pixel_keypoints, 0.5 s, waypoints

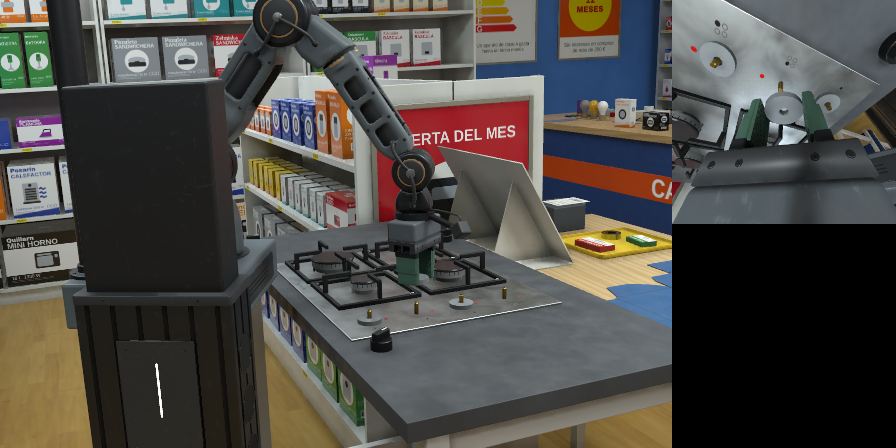R 143 89 1325, 5 98 22, -58 20 -79, 43. Base. Camera 470, -5 -97 -22

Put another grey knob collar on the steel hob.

R577475505585567501572578509 B500500500
